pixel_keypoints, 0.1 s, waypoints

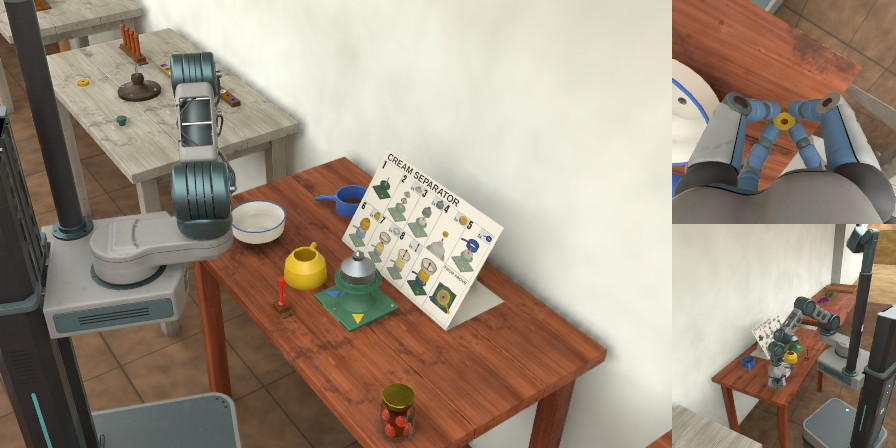R -328 -56 2100, 0 82 58, -25 -56 79, 21, tips 0 -19 156, 20 0 156, 0 21 156, -20 0 156. Base. Camera 1216, 0 -82 -58

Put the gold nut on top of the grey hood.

R388385463394450467390442462t500517491i472500483m500471482r528500483
